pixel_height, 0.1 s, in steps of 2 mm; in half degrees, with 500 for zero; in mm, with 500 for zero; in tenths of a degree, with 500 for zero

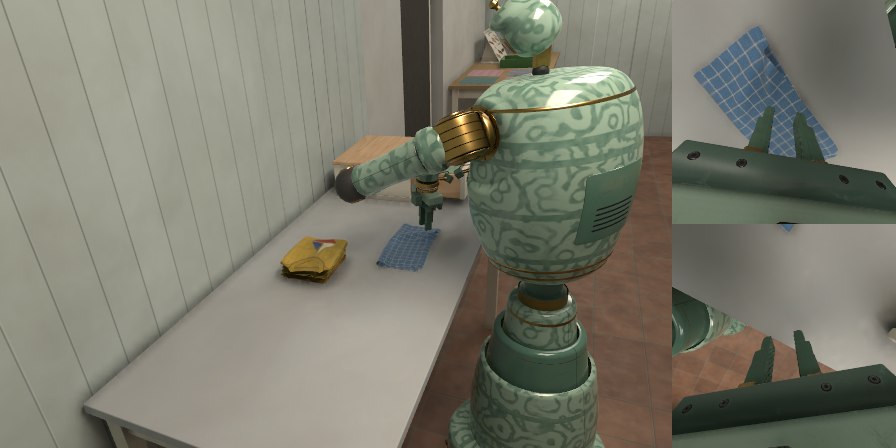R 404 707 1500, -7 99 9, -35 -11 93, 26. L 213 702 1408, -5 100 8, 32 9 -94, 26. Base. Camera 1558, -4 43 90, 100 9 0

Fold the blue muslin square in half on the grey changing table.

R471207427496515501500 L421219429498515495503 B500500500
